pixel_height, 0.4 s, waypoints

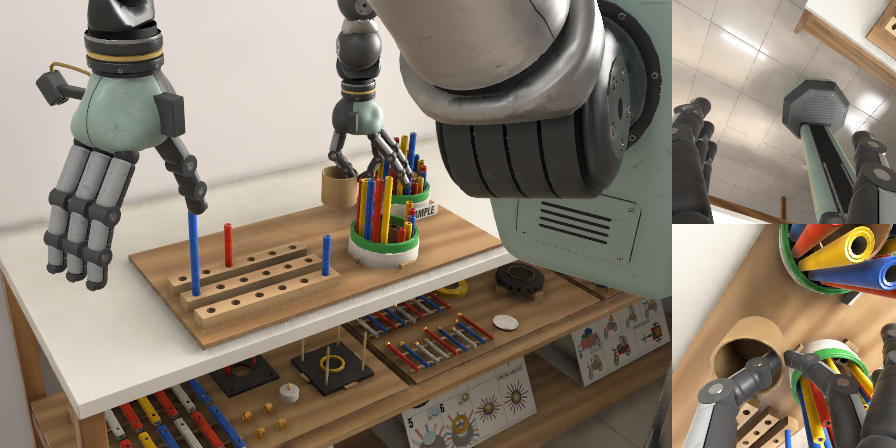R 64 522 1205, 5 100 -1, 98 -5 -20, 0, tips 0 -10 144, 23 90 139, 0 6 146, -23 91 138. L -161 309 572, 0 100 0, 51 0 86, 126, tips 0 76 145, 23 -74 147, 0 -74 147, -23 -74 147. Base. Camera 633, 2 46 89, 100 -5 0

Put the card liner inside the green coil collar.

R368139185500475500500t500507497i500489506m500489494r500491505 L140228323500500500500 B500500500
